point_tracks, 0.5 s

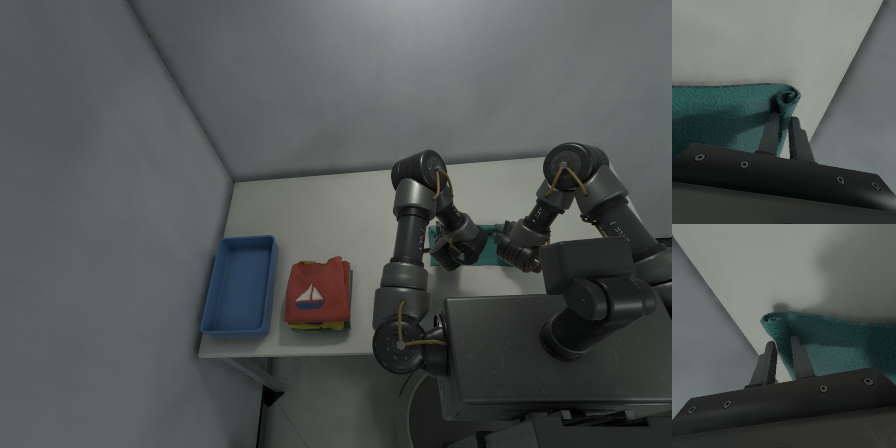R 512 23 1161, -1 -29 96, -8 96 28, 21. L 346 22 1191, 21 -29 93, -12 -96 -27, 15. Base. Camera 1074, -14 -55 -83
0: (515.5, 242.9, 1.046)
1: (498.4, 223.9, 1.155)
2: (495.7, 236.3, 1.167)
10: (444.3, 242.2, 1.078)
11: (441.6, 224.6, 1.186)
12: (442.1, 234.7, 1.195)
base: (0.000, 0.000, 0.000)

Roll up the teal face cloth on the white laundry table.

0: (517.2, 241.5, 1.033)
1: (499.4, 225.4, 1.146)
2: (497.5, 238.5, 1.155)
10: (444.3, 241.0, 1.067)
11: (441.6, 225.0, 1.178)
12: (442.4, 237.8, 1.186)
